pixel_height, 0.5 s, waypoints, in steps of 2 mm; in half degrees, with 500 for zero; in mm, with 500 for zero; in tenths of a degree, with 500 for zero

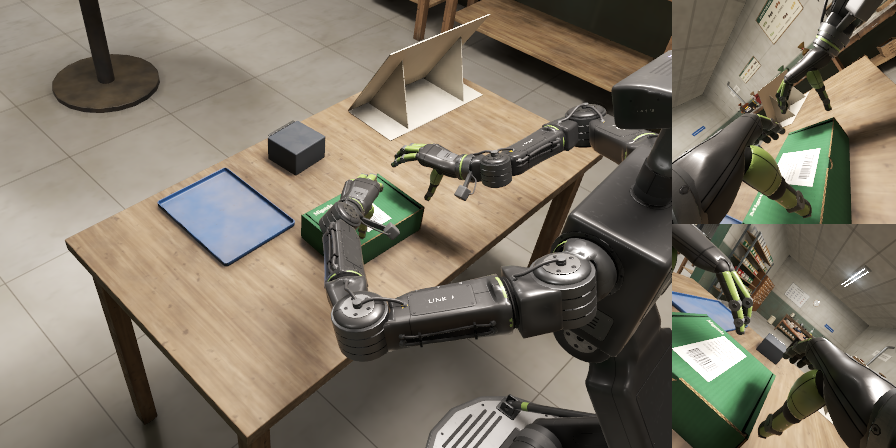R 228 981 1206, -43 85 31, -70 -53 47, 96, tips 16 -16 122, 21 97 125, 4 98 126, -13 97 122, -28 97 106. L 126 986 1096, 17 86 48, -30 51 -81, 96, tips 17 19 121, 21 -99 126, 4 -97 126, -13 -98 122, -28 -99 105. Base. Camera 1921, 3 69 72, 100 -5 0

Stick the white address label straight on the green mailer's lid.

R447146495500500500494t499509503i501502500m500501500r500502500l500503499 L335220484500500500494t498487504i500500500m500498500r500499500l500500500 B500500500
